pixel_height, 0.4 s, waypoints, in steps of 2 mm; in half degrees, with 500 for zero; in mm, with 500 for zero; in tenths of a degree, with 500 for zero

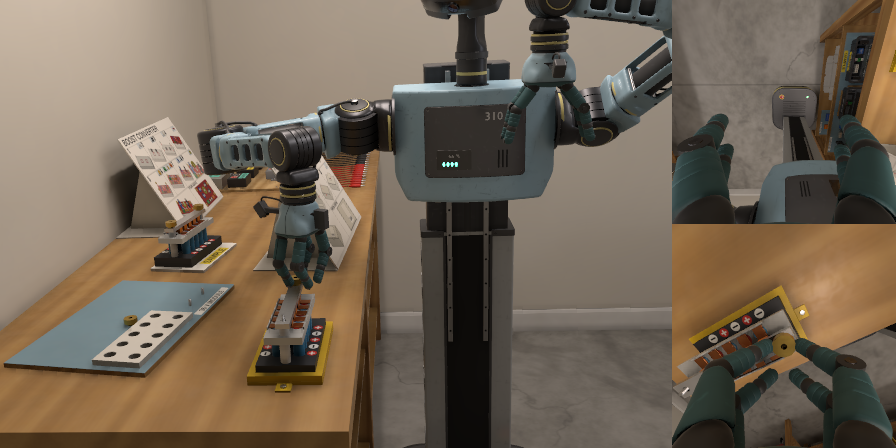R -76 417 1135, 0 100 0, 53 0 85, 20, tips 18 -18 131, 19 18 131, -19 13 129, -19 -15 130. L 345 203 1197, 0 100 0, -100 0 9, 112, tips 19 66 131, 19 -66 131, -19 -66 131, -19 66 131. Base. Camera 1390, -1 28 96, 100 5 0

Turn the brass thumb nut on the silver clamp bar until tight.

R292278487499634500484t501511496i499483494m500489496r500511496 L546132593500500500500 B501500500
